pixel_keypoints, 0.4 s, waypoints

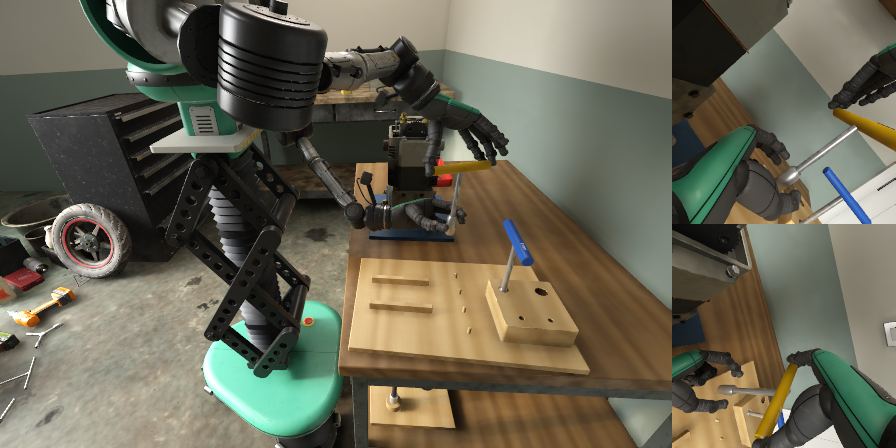R 234 -111 612, 19 98 7, 94 -20 28, 96, tips 22 -11 121, 23 116 120, 4 118 125, -15 130 111, -34 116 93. L 248 -6 683, 60 35 -72, -79 40 -47, 43, tips 15 -18 124, 21 -75 126, 4 -76 125, -9 -41 57, -21 -41 52. Base. Camera 1242, -6 -86 -51

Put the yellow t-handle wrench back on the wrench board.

R610319500t499510502i500501500m501487503l500499501 L569468505604501509619485504t500500500i500500499m500500500r500500500l501501500
